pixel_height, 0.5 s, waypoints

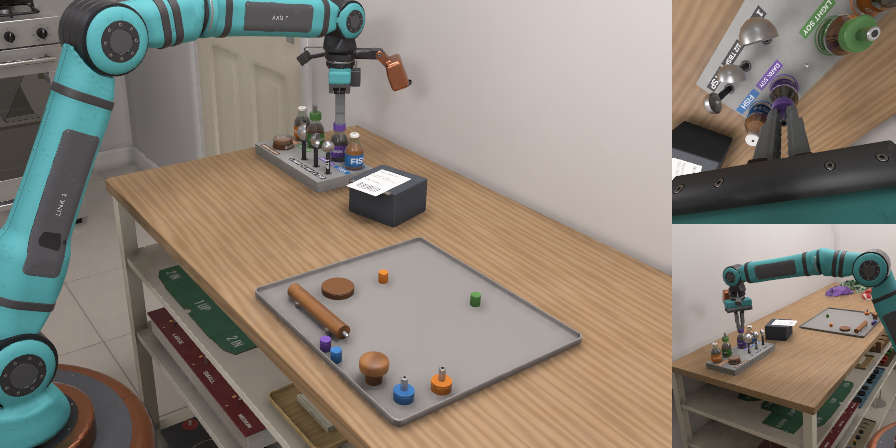R 11 553 1679, 0 100 0, 4 0 100, 9. Base. Camera 680, 0 44 90, 100 0 0

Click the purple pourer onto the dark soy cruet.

R339116129500500500513
